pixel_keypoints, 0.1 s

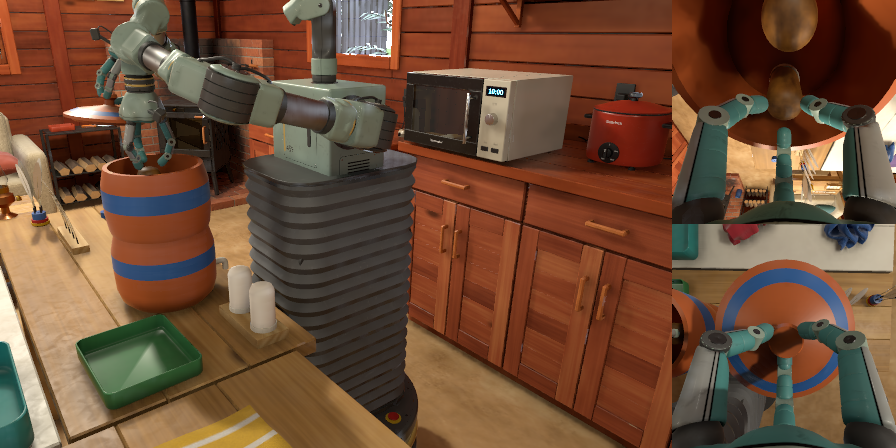R -566 -322 1288, -43 90 -2, -20 -8 98, 28, tips 0 -21 145, 21 13 146, -17 11 145. L -414 -142 1134, -5 91 40, -34 37 -87, 40, tips 0 29 147, 24 -14 147, -24 -14 147. Base. Camera 579, 0 -94 -35

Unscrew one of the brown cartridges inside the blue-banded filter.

R295242500273305505276308494t500524487i459478464m540481466 L307321499296406508328401491t500500500i499501500m500500500 B500500500
